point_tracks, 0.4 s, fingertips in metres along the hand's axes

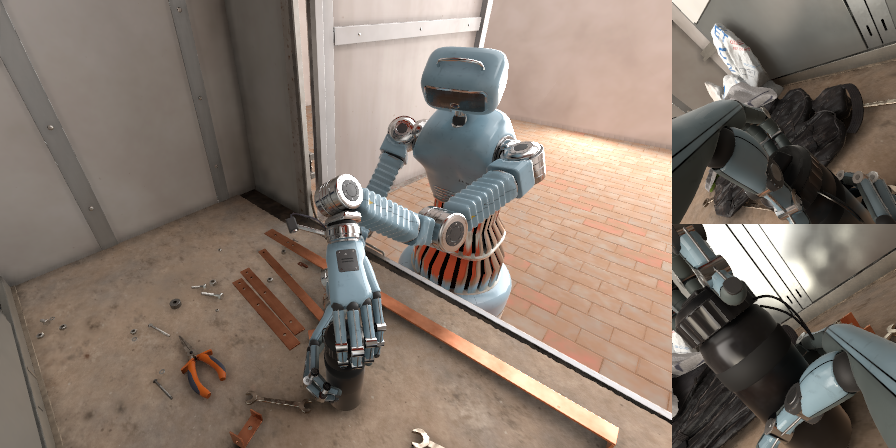R 25 291 637, 70 57 -43, -69 40 -60, 76, tips 16 41 128, 25 131 128, 6 134 128, -11 135 123, -28 131 107. L 13 192 576, 1 82 57, -14 -56 82, 83, tips 16 -39 127, 25 -139 127, 7 -138 127, -12 -139 122, -27 -142 107. Camera 668, -1 -83 -56
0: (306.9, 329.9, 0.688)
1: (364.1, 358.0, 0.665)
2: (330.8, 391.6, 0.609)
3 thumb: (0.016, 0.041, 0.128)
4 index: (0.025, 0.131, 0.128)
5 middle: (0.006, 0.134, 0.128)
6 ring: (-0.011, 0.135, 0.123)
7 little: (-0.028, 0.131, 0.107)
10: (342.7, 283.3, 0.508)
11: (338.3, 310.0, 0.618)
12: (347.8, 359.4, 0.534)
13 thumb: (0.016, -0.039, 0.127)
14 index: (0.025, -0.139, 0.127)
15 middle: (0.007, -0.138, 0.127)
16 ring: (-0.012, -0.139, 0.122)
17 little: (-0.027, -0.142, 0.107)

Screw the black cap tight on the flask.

0: (306.6, 330.3, 0.689)
1: (361.5, 360.6, 0.661)
2: (333.4, 389.2, 0.613)
3 thumb: (0.016, 0.053, 0.129)
4 index: (0.024, 0.119, 0.128)
5 middle: (0.007, 0.127, 0.127)
6 ring: (-0.011, 0.131, 0.123)
7 little: (-0.027, 0.130, 0.107)
10: (342.6, 283.5, 0.508)
11: (338.9, 313.2, 0.612)
12: (346.9, 355.7, 0.540)
13 thumb: (0.016, -0.047, 0.127)
14 index: (0.025, -0.132, 0.127)
15 middle: (0.006, -0.135, 0.128)
16 ring: (-0.011, -0.130, 0.122)
17 little: (-0.027, -0.135, 0.106)
